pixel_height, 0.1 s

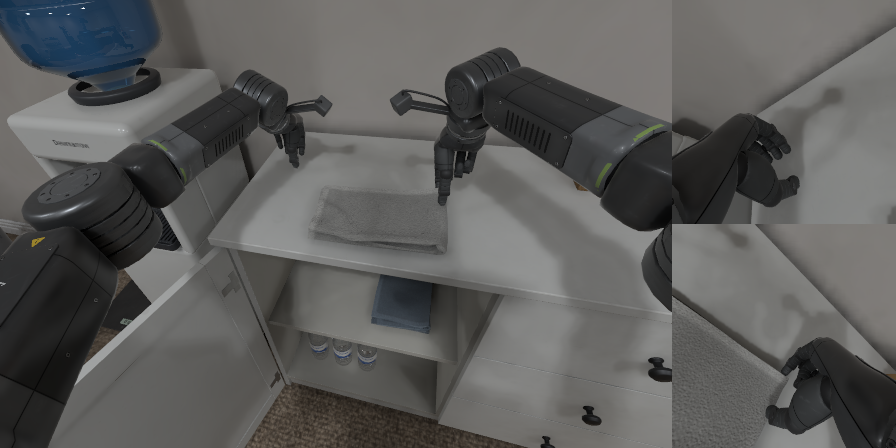R 176 379 483, -4 97 -25, 17 25 95, 28, tips 15 17 124, 15 76 125, 6 43 75, -10 40 66, -22 39 60. L -113 389 652, 1 100 9, -8 9 -99, 30, tips 14 -24 124, 21 -70 125, 4 -69 125, -13 -70 121, -28 -72 109. Camera 789, -4 68 73, 100 6 0

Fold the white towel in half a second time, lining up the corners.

R439190410500500500499t500500500i500500500m500499500r500500500l500500500 L296155401500500500500i501499500m500500500r500500500l500500500
